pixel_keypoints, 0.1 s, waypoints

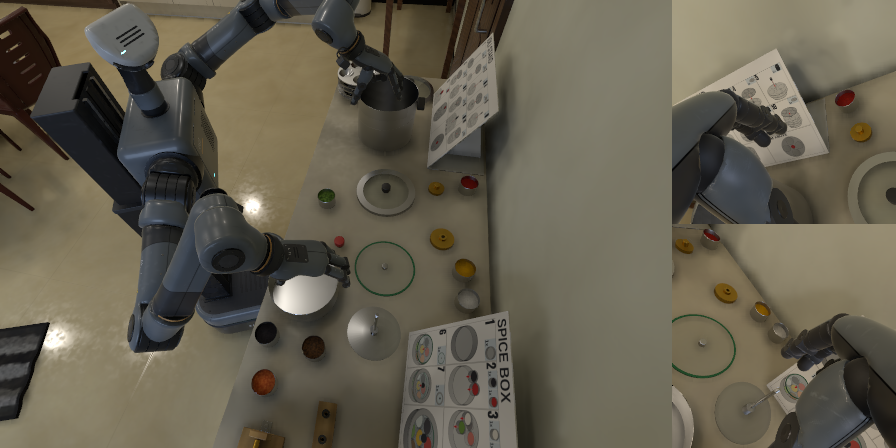R -47 96 643, 5 54 84, 98 -20 7, 96, tips 17 -13 122, 29 106 124, 6 107 125, -18 107 121. L 106 -334 874, 5 54 84, -98 20 -7, 96, tips 17 13 122, 29 -106 123, 6 -107 125, -13 -39 69. Base. Camera 898, -5 -54 -84

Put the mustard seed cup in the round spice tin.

R467526500445581501504564499 L542242500519315500559303500t500494502i499506501m500506500r500499498
